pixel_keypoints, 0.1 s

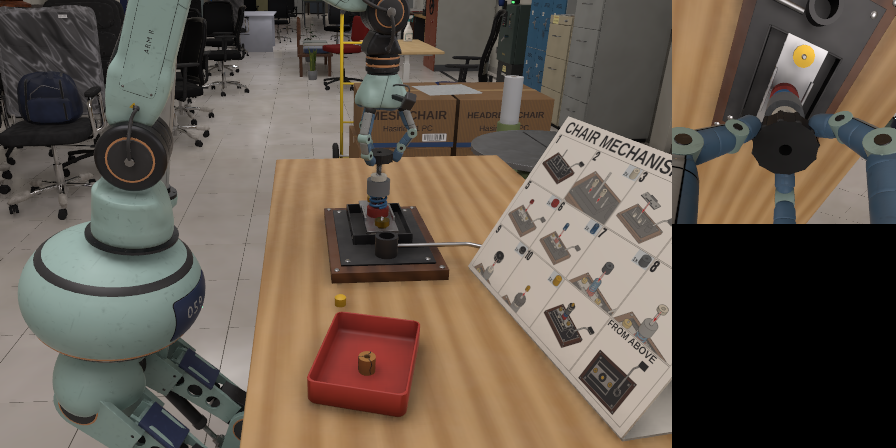R 82 -130 1059, 0 92 40, -100 -2 6, 45, tips 0 -29 146, 27 16 146, -26 16 146. Base. Camera 1304, 0 -92 -39

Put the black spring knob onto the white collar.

R544302502556399502529398501t500517494i479488490m520488491
